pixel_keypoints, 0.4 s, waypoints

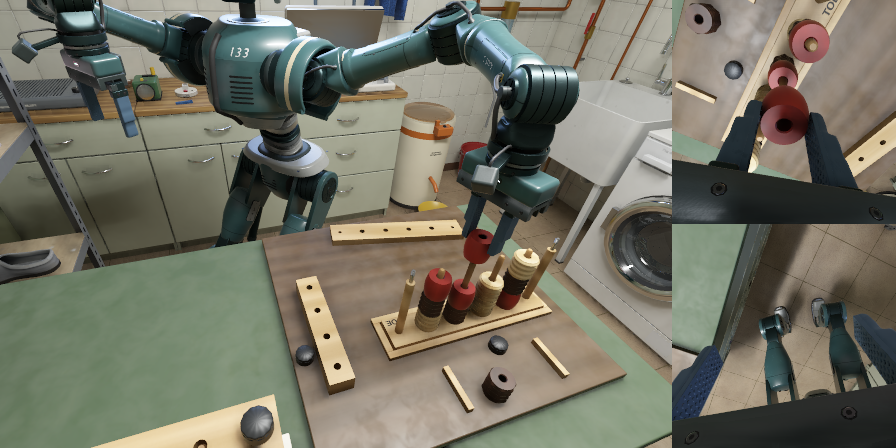R -424 -195 671, -4 79 61, -81 -38 44, 110. L 217 20 523, -5 79 61, -55 -53 65, 37. Base. Camera 544, 4 -79 -61

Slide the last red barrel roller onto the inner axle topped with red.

R253244500 L670423515631515506657541519 B500500500
